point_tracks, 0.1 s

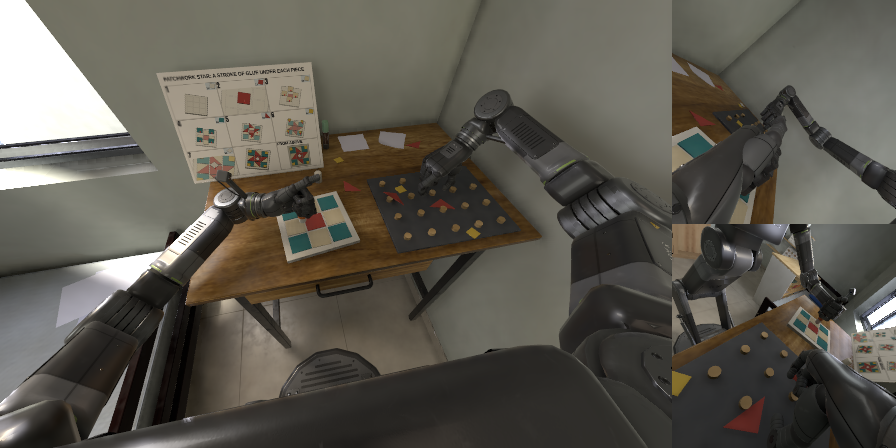R 271 -88 623, -1 66 75, -92 29 -26, 34, tips 16 13 110, 15 81 112, 6 43 74, -10 40 66, -21 39 60. L -42 -25 492, 74 50 -45, -66 67 -34, 0, tips 54 -100 78, 23 -47 56, 6 -37 54, -12 -35 50, -28 -39 63. Base. Head -10 52. Camera 1473, 0 -61 -79
0: (449.7, 152.9, 0.533)
1: (440.5, 189.0, 0.630)
2: (424.8, 194.0, 0.616)
3: (0.016, 0.013, 0.110)
4: (0.015, 0.081, 0.112)
5: (0.006, 0.043, 0.074)
6: (-0.010, 0.040, 0.066)
7: (-0.021, 0.039, 0.060)
10: (281.3, 188.0, 0.546)
11: (312.8, 214.7, 0.489)
12: (319.1, 208.8, 0.495)
13: (0.054, -0.100, 0.078)
14: (0.023, -0.047, 0.056)
15: (0.006, -0.037, 0.054)
16: (-0.012, -0.035, 0.050)
17: (-0.028, -0.039, 0.063)
base: (0.000, 0.000, 0.000)
head: (-0.176, 0.908)

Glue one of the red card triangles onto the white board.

0: (454.4, 155.4, 0.540)
1: (445.1, 189.8, 0.639)
2: (431.3, 196.4, 0.623)
3: (0.015, 0.013, 0.110)
5: (0.006, 0.044, 0.074)
7: (-0.021, 0.039, 0.059)
10: (281.2, 188.0, 0.546)
11: (312.7, 214.7, 0.489)
12: (319.0, 208.8, 0.495)
14: (0.023, -0.049, 0.055)
15: (0.005, -0.041, 0.054)
16: (-0.013, -0.037, 0.047)
17: (-0.028, -0.040, 0.061)
head: (-0.174, 0.905)
